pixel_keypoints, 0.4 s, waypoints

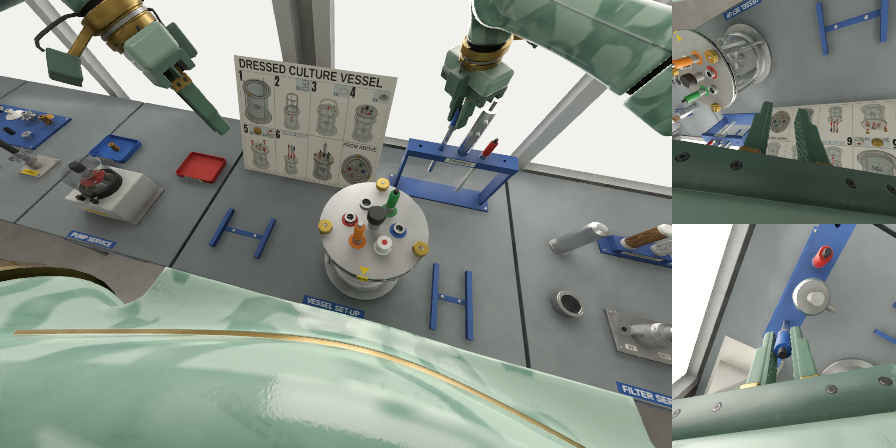R 261 -226 480, 19 39 90, 41 80 -43, 16. L -191 -161 360, 40 53 75, -63 -43 64, 26. Base. Head 15 62. Camera 1384, 0 -48 -88

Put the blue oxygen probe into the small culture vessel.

R692121171645254251654262261 L302221499 B500500500 E500500
